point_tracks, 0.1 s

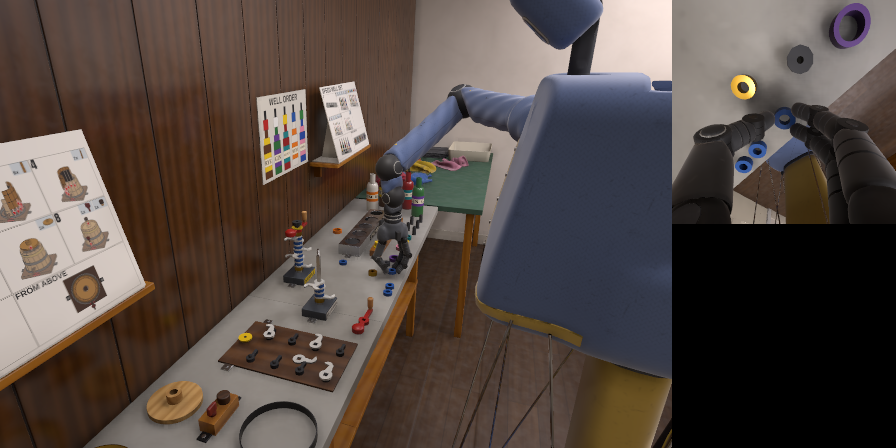R 197 153 1526, 3 93 37, 94 -15 30, 20, tips 0 -23 176, 15 19 178, -15 19 178. Base. Camera 736, -1 -93 -36
0: (391.4, 235.0, 1.482)
1: (385.6, 267.2, 1.520)
2: (395.8, 265.2, 1.532)
3: (0.000, -0.023, 0.176)
4: (0.015, 0.019, 0.178)
5: (-0.015, 0.019, 0.178)
base: (0.000, 0.000, 0.000)

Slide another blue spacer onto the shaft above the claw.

0: (389.0, 227.5, 1.460)
1: (385.1, 259.8, 1.502)
2: (391.8, 258.7, 1.508)
3: (0.000, -0.019, 0.175)
4: (0.015, 0.016, 0.177)
5: (-0.015, 0.016, 0.177)
